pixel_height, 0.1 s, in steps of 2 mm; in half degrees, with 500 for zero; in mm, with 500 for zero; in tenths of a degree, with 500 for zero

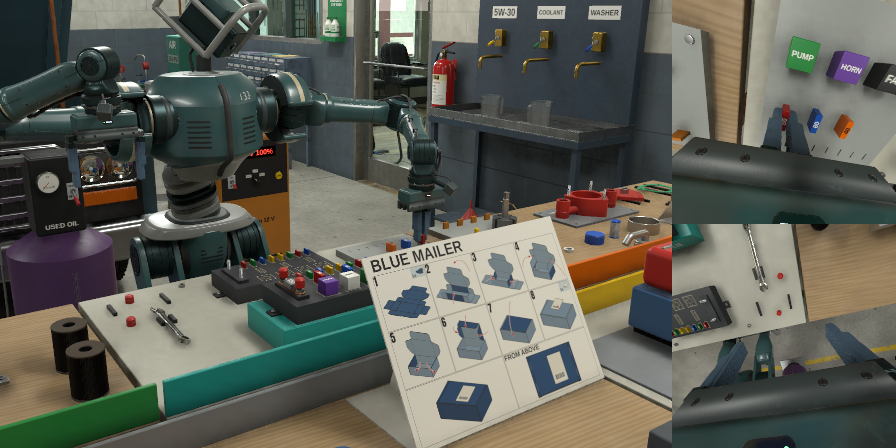R -431 306 1320, 0 100 -1, -84 0 -54, 110. L 206 538 1669, 0 100 -1, -84 0 -54, 8. Base. Camera 1431, 0 29 96, 100 0 0

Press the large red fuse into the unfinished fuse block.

R108176562 L415223462500500500492 B500500500
